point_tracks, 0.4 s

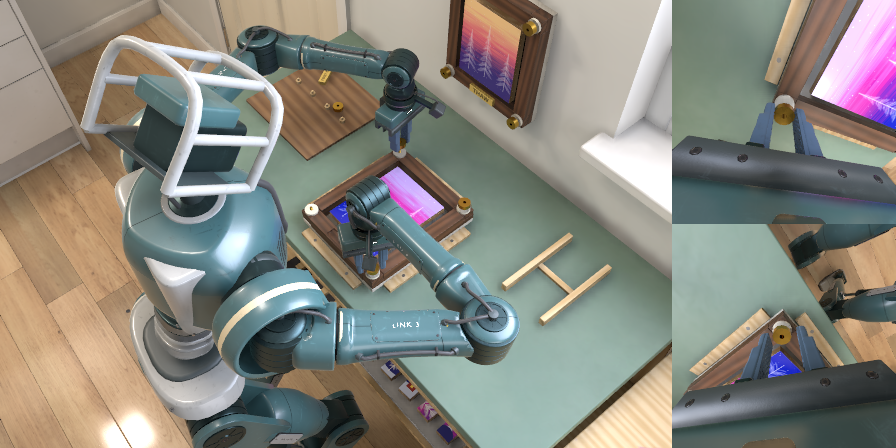R 67 77 1396, 6 58 81, -98 20 -7, 33. L 141 -181 1584, 7 59 80, -68 62 -40, 25. Base. Camera 1261, -7 -59 -81
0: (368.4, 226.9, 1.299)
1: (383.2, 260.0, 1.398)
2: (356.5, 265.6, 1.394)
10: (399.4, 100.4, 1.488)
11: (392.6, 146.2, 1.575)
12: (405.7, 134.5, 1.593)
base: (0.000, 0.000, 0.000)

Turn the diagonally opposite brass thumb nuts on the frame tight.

0: (370.3, 227.0, 1.310)
1: (383.9, 257.8, 1.412)
2: (359.2, 267.7, 1.402)
10: (398.6, 103.6, 1.498)
11: (394.3, 148.4, 1.586)
12: (402.9, 138.4, 1.602)
